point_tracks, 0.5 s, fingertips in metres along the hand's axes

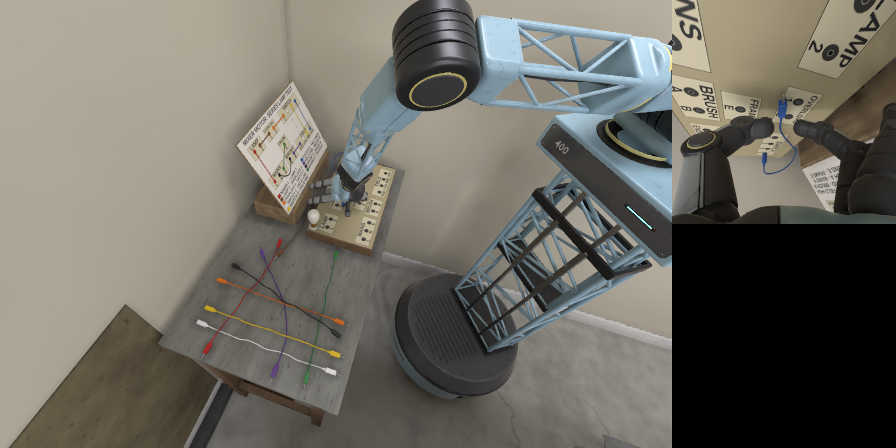R 29 -97 1156, -9 19 98, -99 -10 -7, 23, tips 0 -24 158, 30 124 157, 0 22 160, -30 124 157. Base. Camera 1732, 6 -61 -79
0: (346.6, 187.9, 1.039)
1: (348.1, 198.1, 1.157)
2: (336.9, 196.9, 1.154)
3 thumb: (0.000, -0.024, 0.158)
4 index: (0.030, 0.124, 0.157)
5 middle: (0.000, 0.022, 0.160)
6 ring: (-0.030, 0.124, 0.157)
base: (0.000, 0.000, 0.000)

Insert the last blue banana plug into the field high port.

0: (345.2, 193.9, 1.065)
1: (347.1, 203.6, 1.183)
2: (336.1, 202.1, 1.181)
6 ring: (-0.030, 0.124, 0.158)
